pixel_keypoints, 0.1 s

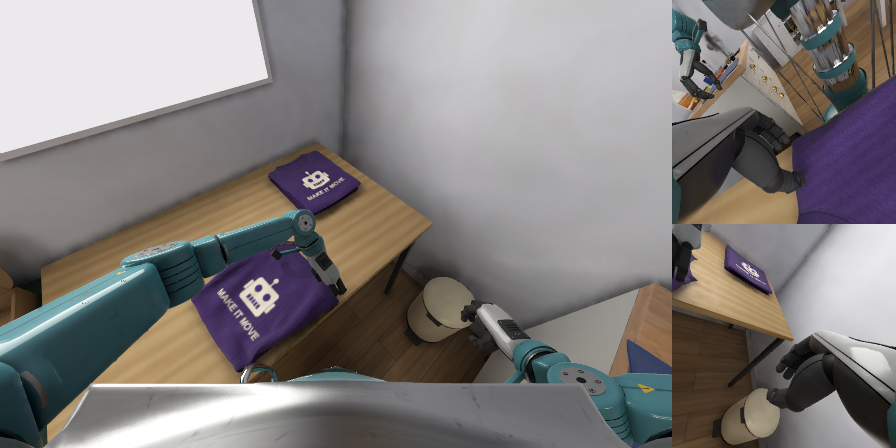R 306 236 507, 0 50 87, 0 -87 50, 26, tips 15 26 124, 21 68 125, 4 67 125. L -27 182 663, 0 62 79, -74 -53 42, 48, tips 15 -16 124, 21 -78 125, 4 -78 125. Base. Head 0 52. Camera 688, 0 -62 -79

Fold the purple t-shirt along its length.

R667644500636668504630639497t500500500i500500500m500500500 L488568531481582529499607524t500500500i500500500m500500500 B500500500
